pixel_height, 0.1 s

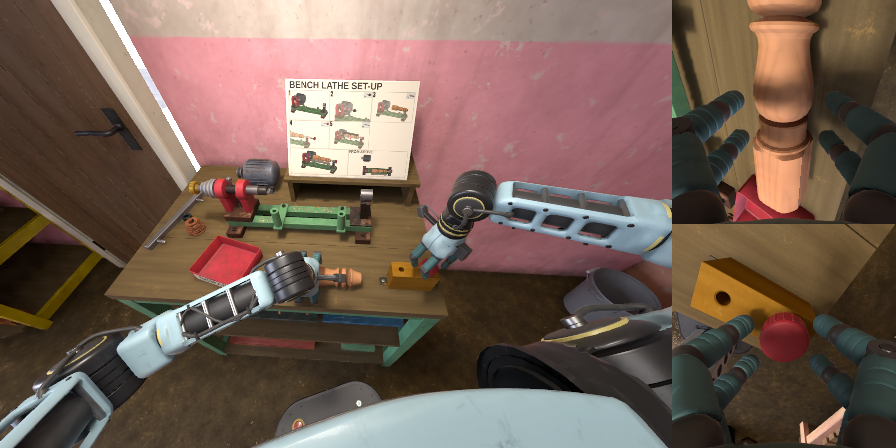R 231 480 283, 0 100 -1, 89 0 45, 45, tips 19 -31 131, 19 31 131, -19 30 131, -19 -30 131. L -65 532 276, 5 89 46, -5 46 -88, 62, tips 19 39 131, 19 -39 131, -19 -39 131, -19 39 131. Base. Head -16 49. Camera 586, 0 76 65, 100 0 0

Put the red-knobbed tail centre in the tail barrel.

R428266092500500500501t500501500i500500500m500500500r500501500 L311275037500500500501t500500500i500499500m500499500r500500500 B500500500
